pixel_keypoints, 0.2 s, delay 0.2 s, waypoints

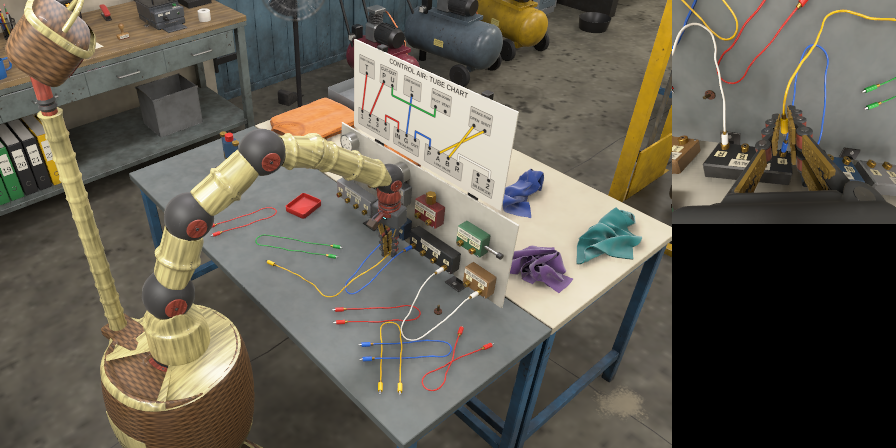R 166 79 1932, 7 74 67, -78 -38 49, 11. Base. Camera 1394, -2 -79 -61

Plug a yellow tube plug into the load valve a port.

R566505512569550512565545510 B500500500
